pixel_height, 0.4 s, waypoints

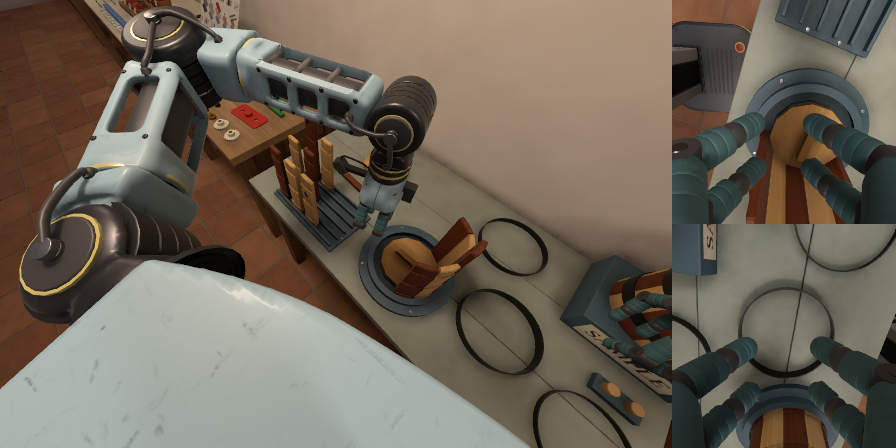R 454 387 25, -1 100 0, -63 0 -77, 35, tips 19 -26 131, 19 26 131, -19 26 131, -19 -26 131. L 79 383 237, 1 100 -2, 48 1 88, 25, tips 19 21 131, 19 -21 131, -19 -21 131, -19 21 131. Base. Head 32 59. Camera 628, 0 86 51, 100 0 0

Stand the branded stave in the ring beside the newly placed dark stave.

R630336242500500500501t500500500i500500500m500500500r500500500 L310174240502534501501t500500500i500500500m500500500r500500500 B500500500
